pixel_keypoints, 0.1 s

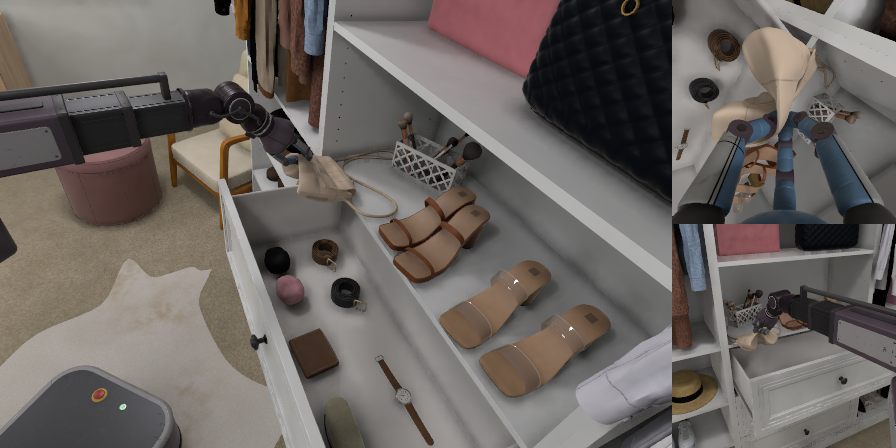R -80 -172 1016, 54 33 77, 67 -72 -16, 0, tips 0 -9 148, 5 4 149, -4 4 148. Camera 917, 10 -75 -65

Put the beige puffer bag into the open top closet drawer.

R421352455456390464469351440t500534475i461476460m537477461
